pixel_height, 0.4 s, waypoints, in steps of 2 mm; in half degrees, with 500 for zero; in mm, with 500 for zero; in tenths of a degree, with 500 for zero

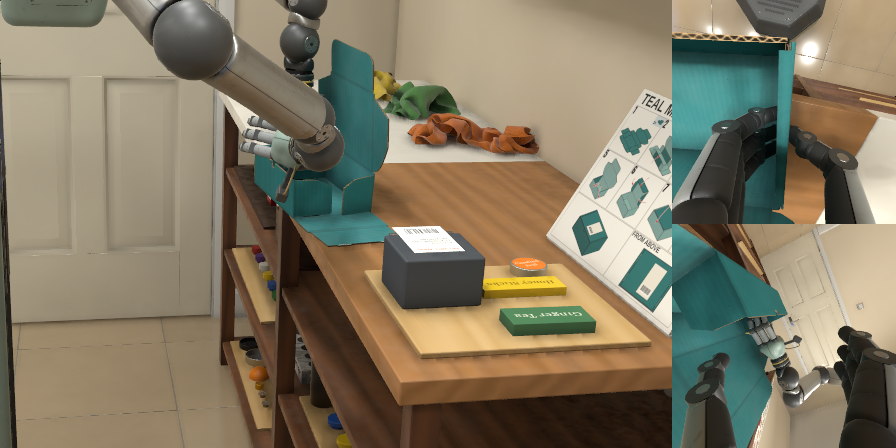R -63 477 1833, -25 26 93, -93 -33 -16, 126, tips 0 -74 144, 23 69 147, 0 70 147, -23 68 147. L -52 568 2077, 1 100 -4, -34 4 94, 4, tips 0 11 143, 23 -11 146, 0 -10 146, -23 -10 145. Base. Camera 1489, 2 32 95, 100 -5 0

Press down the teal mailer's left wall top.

R255124515515540523481t500511501i500489500m500489500r500490500 L312161460501532499496t500481490i500512495m500512495r500509495 B500500500
